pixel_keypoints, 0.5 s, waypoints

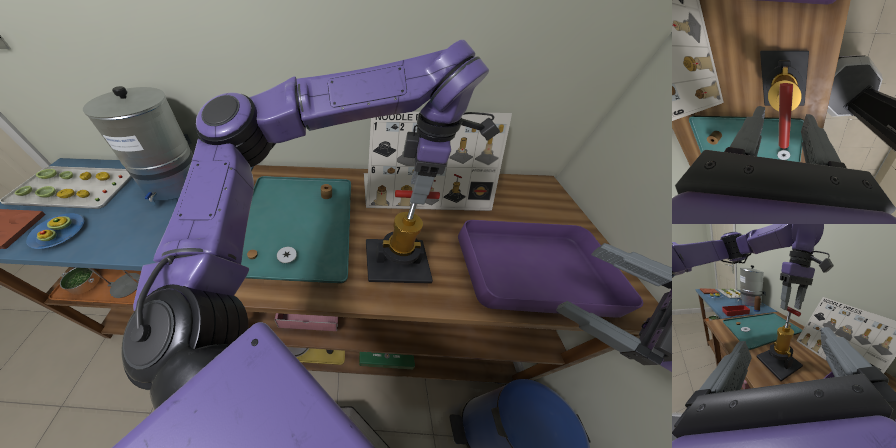R 353 80 356, -69 -49 54, 66 -73 18, 94. L 172 -74 531, 1 67 74, -21 73 -65, 50. Base. Camera 611, 0 -67 -74

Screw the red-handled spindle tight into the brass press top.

R869681499 L572350325580451378566411376 B500500500
